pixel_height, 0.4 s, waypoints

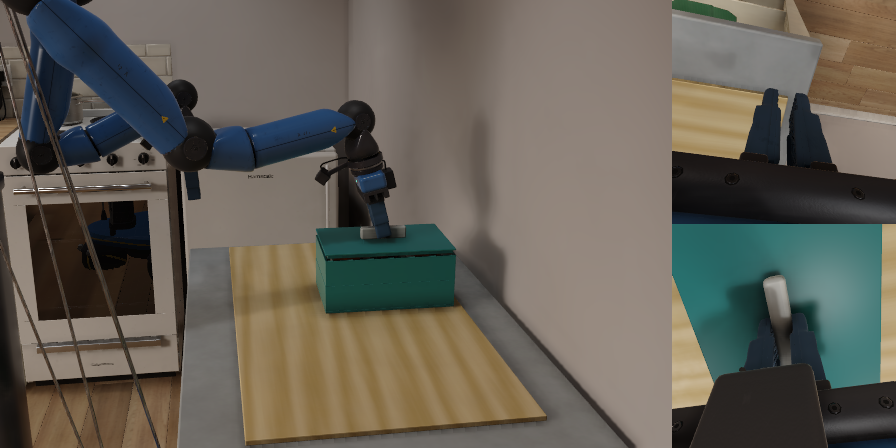R 87 478 1581, 24 97 3, 13 0 -99, 16. L -329 477 1870, 7 100 3, -15 -2 99, 13. Base. Camera 627, 0 28 96, 100 1 0

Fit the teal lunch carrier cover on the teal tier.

R381235135500500500484 L193192150 B500500500
